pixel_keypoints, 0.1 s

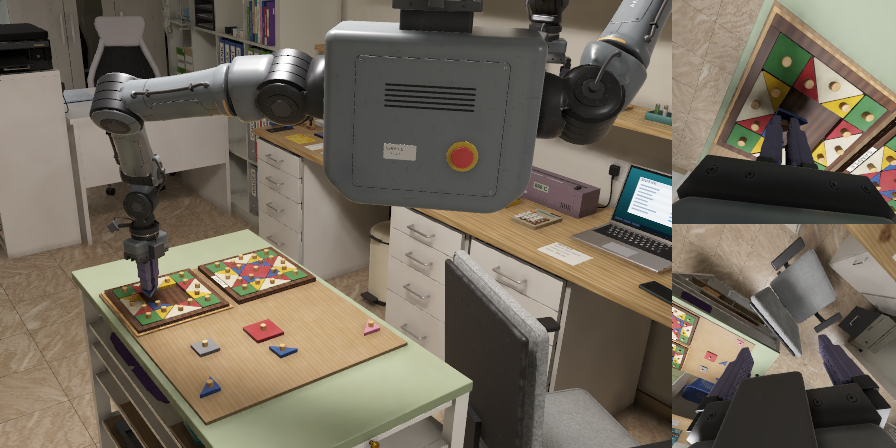R 452 -293 1590, -2 92 39, 99 9 -15, 94. L -449 141 1697, -2 92 38, 55 -31 77, 11. Base. Camera 866, 2 -92 -39

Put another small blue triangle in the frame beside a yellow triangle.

R705224500 L308515512316580509309584515 B500500500
